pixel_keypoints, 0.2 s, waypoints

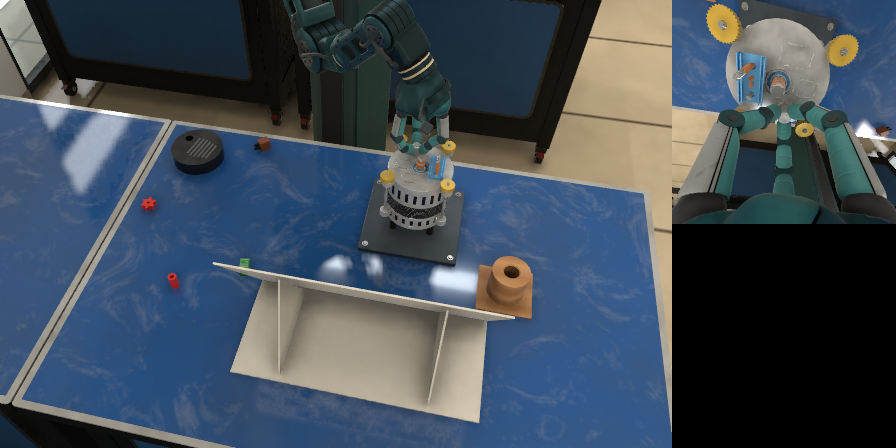R 149 -146 1142, 2 63 77, -85 -40 35, 8, tips 0 -12 151, 11 7 151, -10 6 151. Base. Camera 981, -1 -63 -78

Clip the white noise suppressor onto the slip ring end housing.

R585304499588387498570375501t500523486i470482476m530483476 B500500500
